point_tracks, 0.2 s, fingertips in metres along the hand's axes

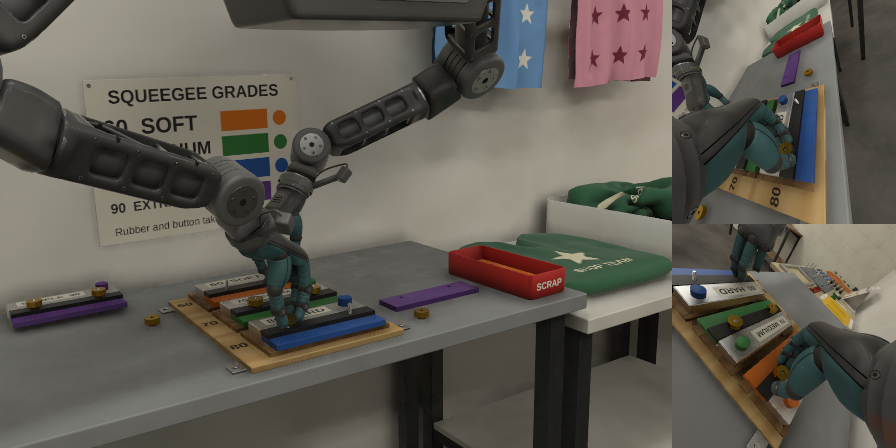R -96 78 1258, 3 98 21, -64 18 -75, 30, tips 15 24 124, 24 69 125, 6 70 126, -10 41 64. L -68 129 1012, 3 98 21, -47 19 -86, 17, tips 16 -30 124, 24 -61 125, 6 -62 125, -10 -43 56. Base. Camera 1236, -3 -98 -21
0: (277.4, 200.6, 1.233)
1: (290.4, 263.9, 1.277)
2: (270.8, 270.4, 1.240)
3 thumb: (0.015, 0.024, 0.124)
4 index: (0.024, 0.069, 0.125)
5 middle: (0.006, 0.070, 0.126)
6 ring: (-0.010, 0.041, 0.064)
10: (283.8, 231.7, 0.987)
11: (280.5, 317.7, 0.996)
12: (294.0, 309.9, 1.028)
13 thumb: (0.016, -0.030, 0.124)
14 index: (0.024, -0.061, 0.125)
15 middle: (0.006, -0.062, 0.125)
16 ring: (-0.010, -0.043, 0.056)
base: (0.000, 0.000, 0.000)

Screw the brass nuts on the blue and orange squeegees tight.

0: (276.7, 200.6, 1.233)
1: (285.8, 263.6, 1.281)
2: (274.5, 271.0, 1.235)
6 ring: (-0.010, 0.041, 0.066)
10: (283.5, 231.6, 0.988)
11: (280.8, 315.4, 1.006)
12: (293.1, 311.7, 1.020)
13 thumb: (0.013, -0.041, 0.121)
14 index: (0.023, -0.058, 0.124)
15 middle: (0.006, -0.058, 0.123)
